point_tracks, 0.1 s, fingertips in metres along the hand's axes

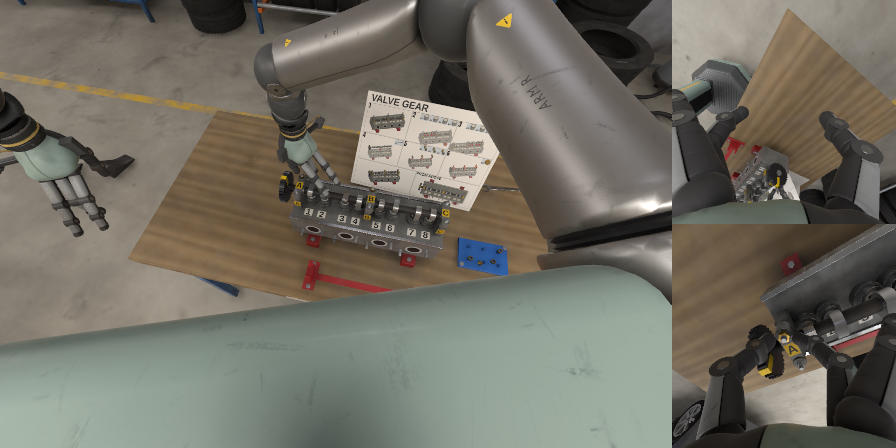R -94 -141 711, 0 44 90, 81 52 -26, 18, tips 0 -19 145, 23 102 130, 0 17 146, -23 102 129. L -504 -74 552, -1 44 90, -29 -86 42, 83, tips 0 52 145, 23 -102 130, 0 -49 146, -23 -102 129. Base. Camera 779, 0 -44 -90
0: (294.6, 139.7, 0.603)
1: (295.4, 168.2, 0.715)
2: (306.3, 174.8, 0.706)
3 thumb: (0.000, -0.019, 0.145)
4 index: (0.023, 0.102, 0.130)
5 middle: (0.000, 0.017, 0.146)
6 ring: (-0.023, 0.102, 0.129)
10: (42.4, 149.1, 0.444)
11: (101.2, 169.8, 0.574)
12: (96.5, 208.7, 0.530)
13 thumb: (0.000, 0.052, 0.145)
14 index: (0.023, -0.102, 0.130)
15 middle: (0.000, -0.049, 0.146)
16 ring: (-0.023, -0.102, 0.129)
base: (0.000, 0.000, 0.000)

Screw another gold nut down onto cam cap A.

0: (294.5, 139.9, 0.604)
1: (294.6, 170.5, 0.713)
2: (306.9, 172.8, 0.710)
3 thumb: (0.000, -0.016, 0.145)
5 middle: (0.000, 0.014, 0.146)
6 ring: (-0.023, 0.102, 0.130)
10: (42.5, 149.2, 0.445)
11: (101.3, 169.7, 0.574)
12: (96.5, 208.9, 0.530)
16 ring: (-0.023, -0.102, 0.130)
